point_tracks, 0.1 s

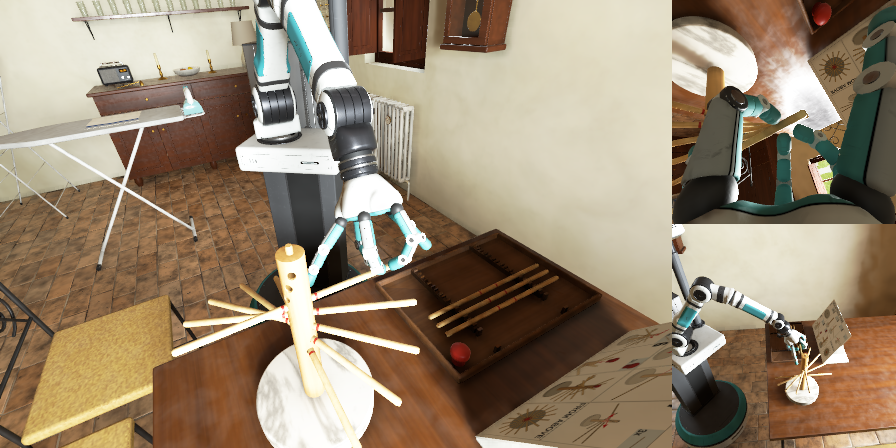R 74 72 506, 24 97 4, 33 -4 -94, 23, tips 0 -20 132, 110 -36 132, 11 15 132, -11 16 133, -111 -36 130. Base. Camera 589, -7 -83 -55
0: (364.1, 194.7, 0.501)
1: (376.1, 268.0, 0.527)
2: (388.9, 270.7, 0.486)
3: (0.000, -0.020, 0.132)
4: (0.110, -0.036, 0.132)
5: (0.011, 0.015, 0.132)
6: (-0.011, 0.016, 0.133)
7: (-0.111, -0.036, 0.130)
base: (0.000, 0.000, 0.000)

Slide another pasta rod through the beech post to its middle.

0: (365.8, 184.6, 0.501)
1: (378.1, 258.4, 0.526)
2: (390.2, 260.1, 0.488)
3: (0.000, -0.019, 0.131)
4: (0.112, -0.036, 0.130)
5: (0.010, 0.014, 0.131)
6: (-0.010, 0.015, 0.132)
7: (-0.113, -0.037, 0.129)
